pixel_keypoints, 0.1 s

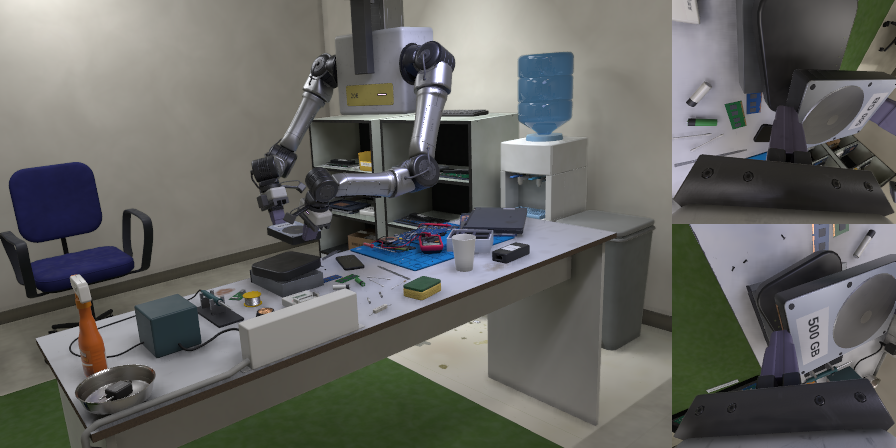R -175 -3 1811, 25 97 -5, 53 -18 -83, 0. L -76 31 1682, -22 80 56, -55 -57 60, 0. Base. Camera 1338, -7 -97 -24

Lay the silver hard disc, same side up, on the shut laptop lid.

R435439496443496494446493494 L479462505468507507473516504 B500500500
